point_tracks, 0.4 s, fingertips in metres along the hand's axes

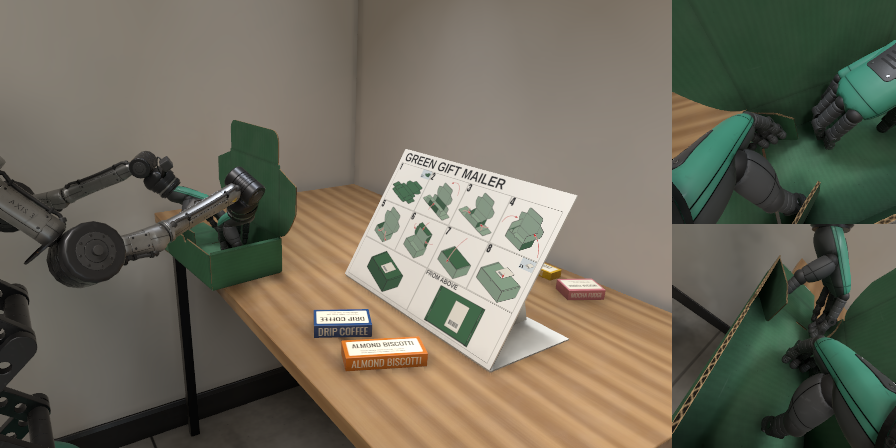R -228 78 1213, 7 92 37, -48 -29 83, 76, tips 14 2 124, 21 93 125, 4 93 125, -13 95 121, -28 96 106. L -307 29 1291, 24 97 -2, -81 19 -56, 79, tips 14 0 124, 21 -94 126, 4 -94 125, -13 -95 122, -27 -94 107. Base. Camera 1265, 1 -95 -32
0: (225.6, 208.0, 1.168)
1: (240.8, 265.5, 1.173)
2: (226.9, 250.6, 1.252)
3 thumb: (0.014, 0.002, 0.124)
4 index: (0.021, 0.093, 0.125)
5 middle: (0.004, 0.093, 0.125)
6 ring: (-0.013, 0.095, 0.121)
7 little: (-0.028, 0.096, 0.106)
10: (195.1, 186.6, 1.293)
11: (187.1, 239.4, 1.263)
12: (225.8, 231.1, 1.319)
13 thumb: (0.014, 0.000, 0.124)
14 index: (0.021, -0.094, 0.126)
15 middle: (0.004, -0.094, 0.125)
16 ring: (-0.013, -0.095, 0.122)
17 little: (-0.027, -0.094, 0.107)
base: (0.000, 0.000, 0.000)

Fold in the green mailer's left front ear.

0: (226.1, 213.4, 1.172)
1: (241.3, 270.9, 1.175)
2: (227.3, 256.2, 1.255)
3 thumb: (0.015, 0.002, 0.124)
4 index: (0.021, 0.092, 0.126)
5 middle: (0.004, 0.094, 0.125)
6 ring: (-0.013, 0.094, 0.122)
7 little: (-0.028, 0.097, 0.106)
10: (191.1, 184.9, 1.315)
11: (183.0, 236.8, 1.284)
12: (221.7, 228.6, 1.340)
13 thumb: (0.017, 0.000, 0.125)
14 index: (0.021, -0.094, 0.125)
15 middle: (0.004, -0.095, 0.125)
16 ring: (-0.012, -0.095, 0.121)
17 little: (-0.028, -0.096, 0.107)
